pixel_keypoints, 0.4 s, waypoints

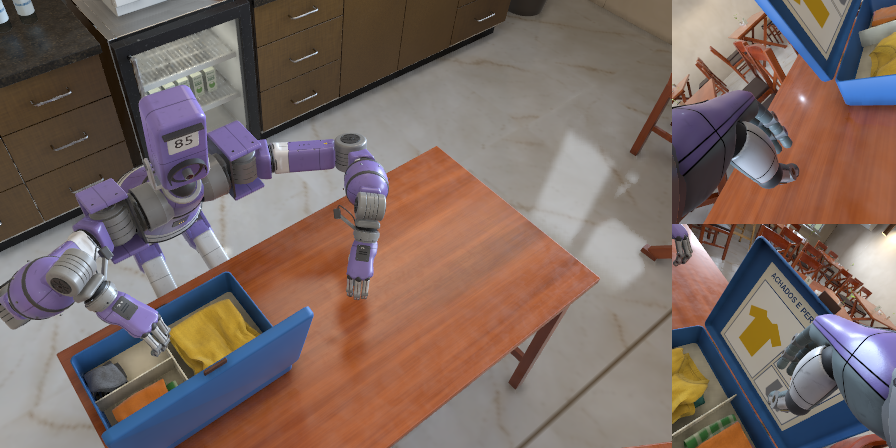R -381 235 1259, 5 66 75, 92 25 -29, 30, tips 15 24 124, 21 69 125, 4 70 125, -12 70 122. L 46 165 1575, -5 71 71, 14 -70 70, 22, tips 15 -28 124, 21 -65 125, 4 -66 125, -13 -66 121. Base. Camera 1486, 3 -64 -77

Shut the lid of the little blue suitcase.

R325607425336656431350681413t500501500i500499500m500499500r500499500 L520547500518583502516604499t500500500i500500500m500499500r500501500 B500500500
